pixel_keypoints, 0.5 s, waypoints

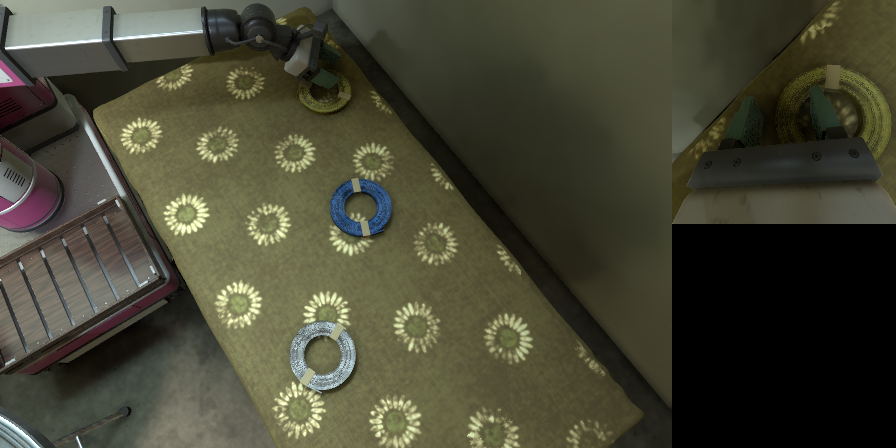R -11 -351 958, 80 27 53, -10 94 -34, 56. Camera 1571, 1 -33 -94

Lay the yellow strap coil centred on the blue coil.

R449229499495260492494277508
